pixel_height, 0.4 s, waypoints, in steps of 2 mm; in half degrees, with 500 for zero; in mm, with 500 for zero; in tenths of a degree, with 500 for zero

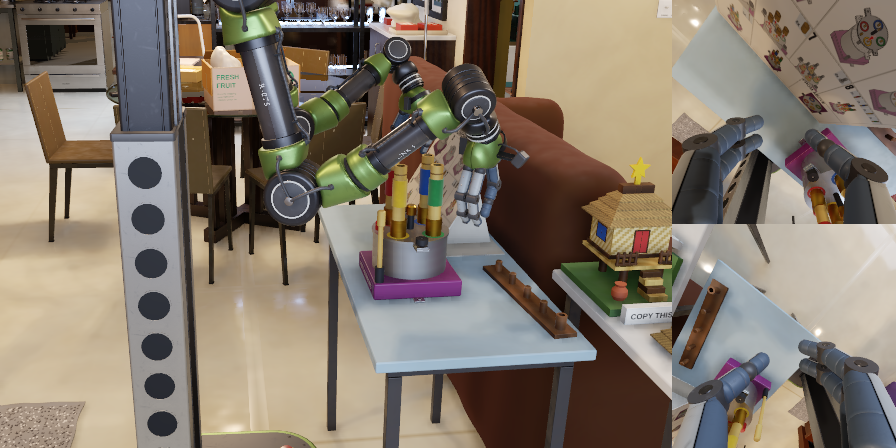R 262 452 1316, 0 100 0, -62 0 -78, 32, tips 0 -25 146, 12 24 147, -12 24 147. L 206 491 1945, 0 100 1, 76 1 -65, 45, tips 0 32 146, 12 -30 147, -12 -31 147. Base. Camera 1501, 0 34 94, 100 -1 0

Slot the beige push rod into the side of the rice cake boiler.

R481211526499502500499t500500500i500500500m500500500 L412145505500500500501t500500500i500500500m500499500 B500500500
